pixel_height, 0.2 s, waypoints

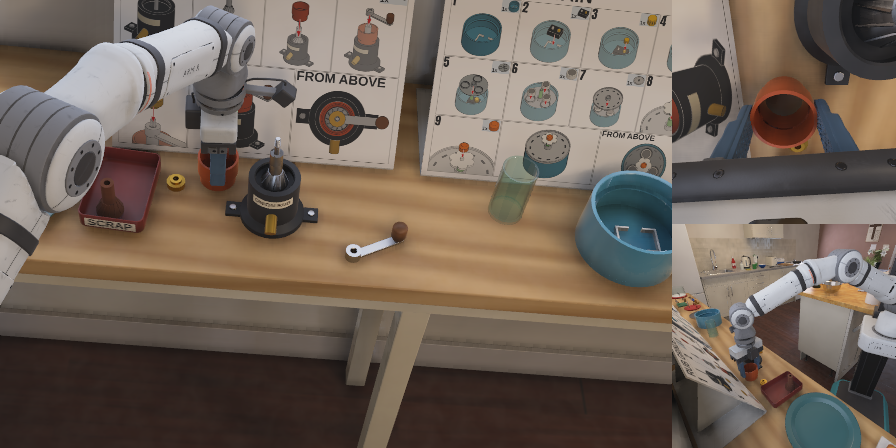R -62 1013 921, -1 100 0, 6 1 -100, 56. Camera 1055, 8 78 63, 99 -11 0

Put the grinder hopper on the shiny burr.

R224129113500500499491
